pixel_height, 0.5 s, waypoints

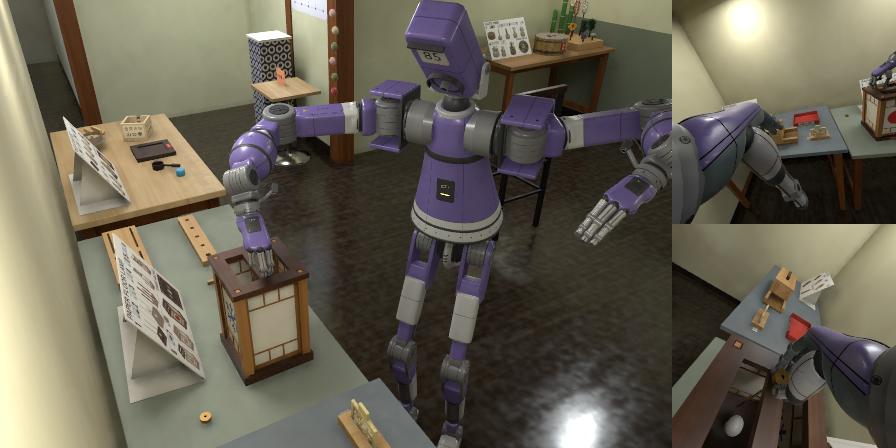R -191 783 1117, 0 100 1, 33 1 -94, 20, tips 15 29 124, 24 64 126, 7 64 125, -10 41 59. L 527 605 992, -42 91 5, 64 26 72, 96, tips 15 12 123, 21 -106 124, 4 -106 125, -13 -107 122. Base. Camera 1095, -1 51 86, 100 2 0

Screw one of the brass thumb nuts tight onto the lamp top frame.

R262267312499585501484t501515496i499493498m499494498r500501497 L590228490 B500500500
